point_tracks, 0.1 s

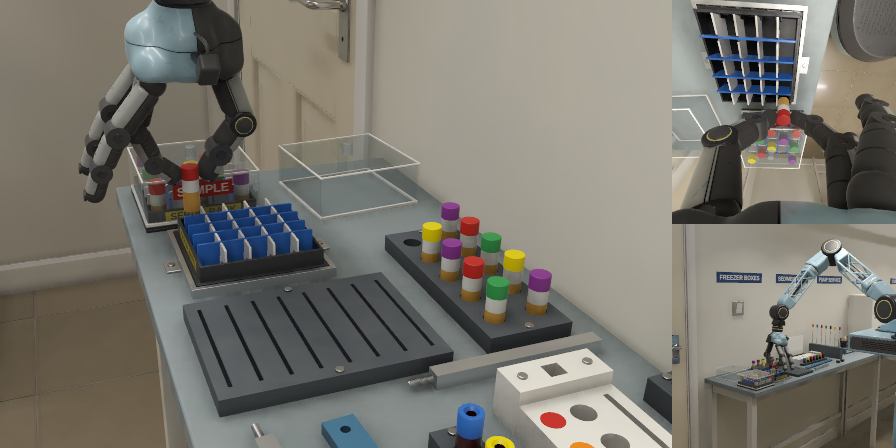R -158 -65 817, -7 86 51, -94 12 -33, 15, tips 0 -21 175, 30 100 174, 0 17 177, -30 101 174. Camera 370, 1 -91 -41
0: (183.8, 54.6, 0.756)
1: (204.0, 161.2, 0.823)
2: (171.5, 164.4, 0.811)
3: (0.000, -0.021, 0.175)
4: (0.030, 0.100, 0.174)
5: (0.000, 0.017, 0.177)
6: (-0.030, 0.101, 0.174)

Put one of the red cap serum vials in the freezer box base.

0: (184.4, 63.7, 0.759)
1: (197.7, 169.8, 0.824)
2: (179.2, 171.7, 0.818)
3: (0.000, -0.017, 0.174)
4: (0.030, 0.101, 0.174)
5: (0.000, 0.012, 0.175)
6: (-0.030, 0.100, 0.174)
